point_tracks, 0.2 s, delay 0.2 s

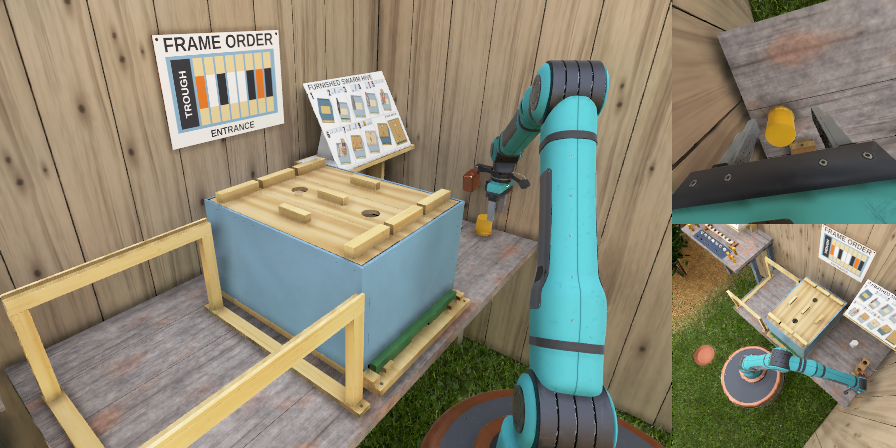R 548 -36 1469, 1 90 43, -66 33 -67, 74. Base. Camera 716, -1 -90 -44
0: (500.1, 179.5, 1.417)
1: (500.1, 208.3, 1.500)
2: (488.9, 216.9, 1.437)
base: (0.000, 0.000, 0.000)

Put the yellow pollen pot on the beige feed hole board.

0: (498.6, 180.1, 1.423)
1: (498.6, 208.6, 1.507)
2: (487.5, 217.3, 1.444)
